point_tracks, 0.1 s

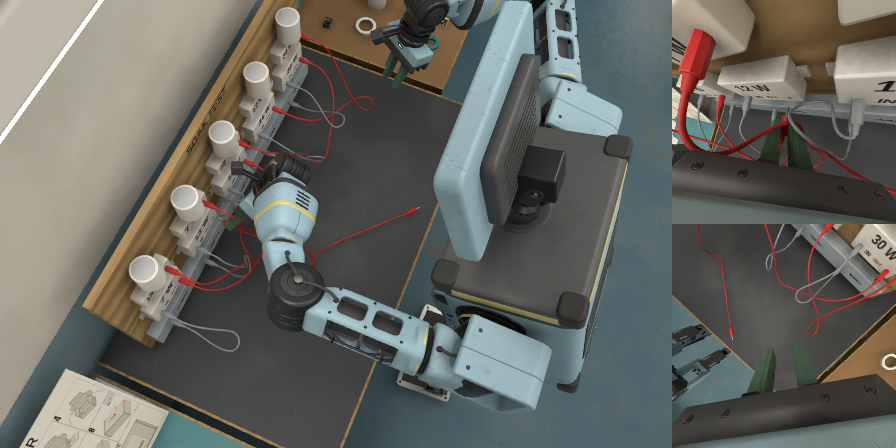R 129 -333 1374, -24 49 84, -54 -78 30, 24. L -237 -3 1380, -67 50 55, 31 -49 81, 11. Base. Camera 1446, 1 -36 -93
0: (409.8, 36.9, 1.274)
1: (397.1, 83.4, 1.368)
2: (386.1, 69.6, 1.381)
10: (262.9, 193.9, 1.314)
11: (234.4, 218.2, 1.393)
12: (228.3, 224.8, 1.368)
base: (0.000, 0.000, 0.000)

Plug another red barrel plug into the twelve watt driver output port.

0: (409.9, 36.7, 1.274)
1: (397.2, 83.2, 1.367)
2: (386.1, 69.4, 1.381)
10: (263.1, 193.9, 1.314)
11: (233.5, 219.2, 1.388)
12: (229.5, 223.5, 1.372)
